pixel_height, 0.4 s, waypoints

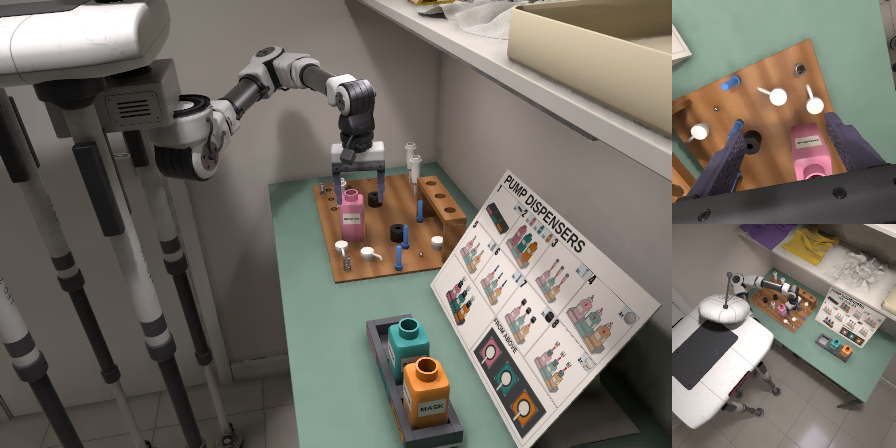R 19 525 982, 0 100 -1, -100 0 3, 80. Base. Camera 703, -3 52 86, 100 6 0

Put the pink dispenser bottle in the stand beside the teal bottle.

R350181167500506500500 B500500500
